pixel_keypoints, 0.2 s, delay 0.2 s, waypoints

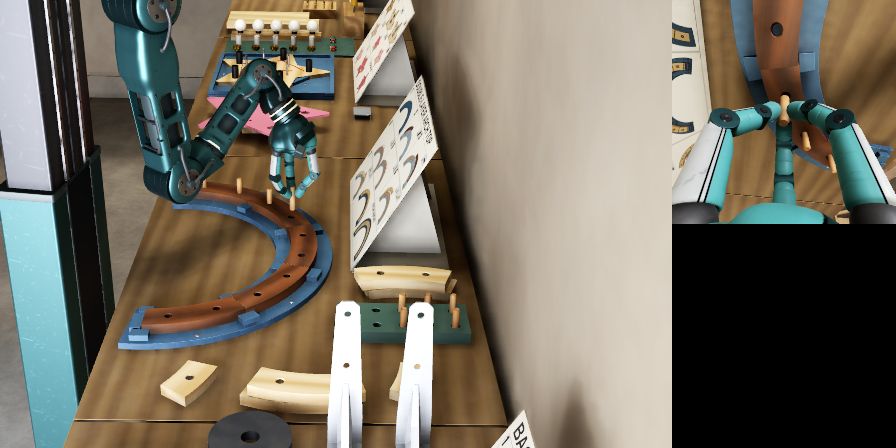R -88 -70 2001, -1 90 45, -95 -15 28, 8, tips 0 -13 152, 11 6 152, -10 6 152. Base. Camera 1788, 2 -89 -45

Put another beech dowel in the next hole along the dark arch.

R455372504460454505450452504t500504499i494496496m506496496 B500500500
